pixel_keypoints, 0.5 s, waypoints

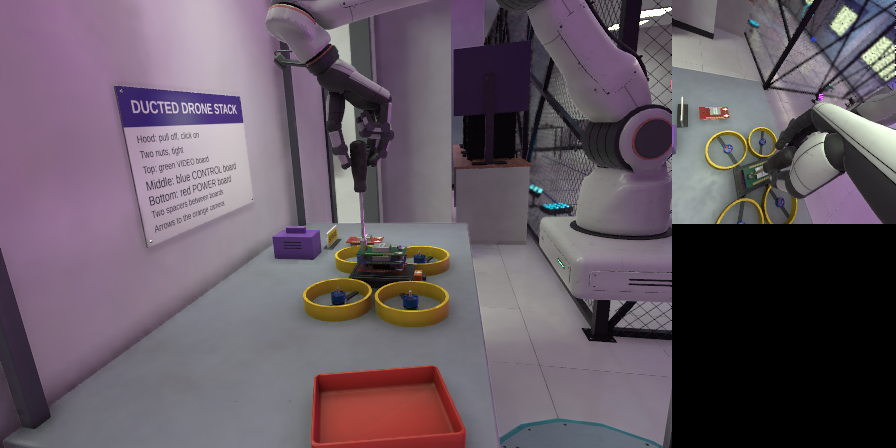R 47 -139 828, 6 97 24, 87 -17 46, 37, tips 22 37 177, 34 95 178, 8 96 178, -14 57 93, -30 56 84. Base. Camera 1215, -8 -97 -25

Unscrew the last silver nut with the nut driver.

R518313501512403508530400491t500506500i500491500m500493500r500500500l500500500 B500500500
